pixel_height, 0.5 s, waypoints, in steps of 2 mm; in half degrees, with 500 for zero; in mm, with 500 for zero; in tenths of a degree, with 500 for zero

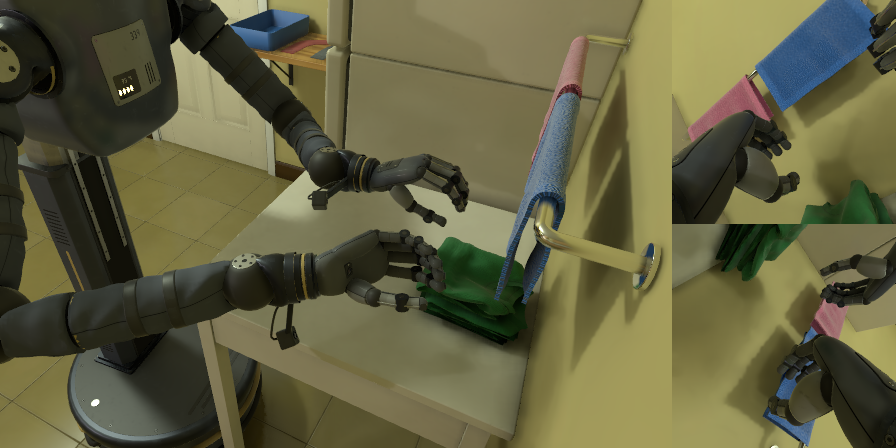R 124 406 395, 79 -20 -58, 59 3 80, 31, tips 15 24 124, 21 70 126, 4 70 125, -13 70 122, -28 72 109. L 197 433 599, 78 51 -37, -46 86 21, 31, tips 14 -24 124, 21 -69 125, 4 -70 125, -13 -70 122, -28 -73 109. Base. Camera 1422, 2 61 79, 100 -4 0

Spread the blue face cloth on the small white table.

R434291513442522508501t500500500i500500500m500500500r500500500l501500500 L448211495500500500501t500500500i500500500m500501500r500501500l500501500
